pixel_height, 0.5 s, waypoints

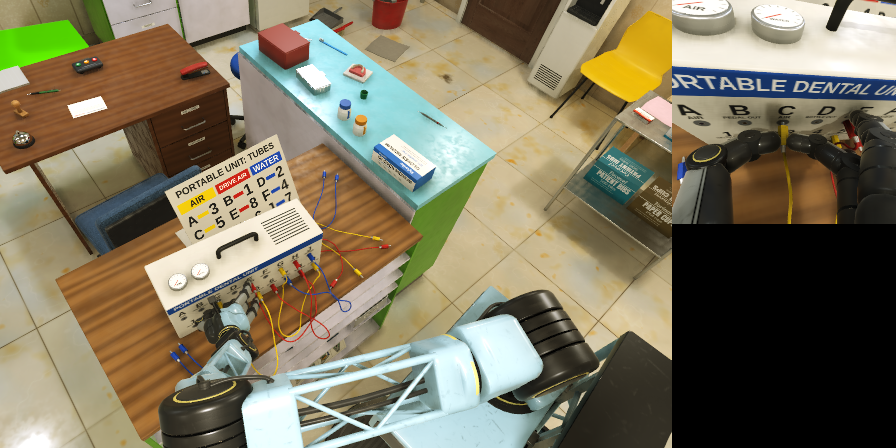R -220 1184 547, -29 63 72, 88 -11 46, 6, tips 0 -16 159, 30 94 177, 0 13 161, -30 95 176. Base. Camera 1303, 8 80 59, 100 -9 0

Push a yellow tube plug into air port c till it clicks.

R221306120502498500499t500498498i500525485m500503498r500522487 B500500500
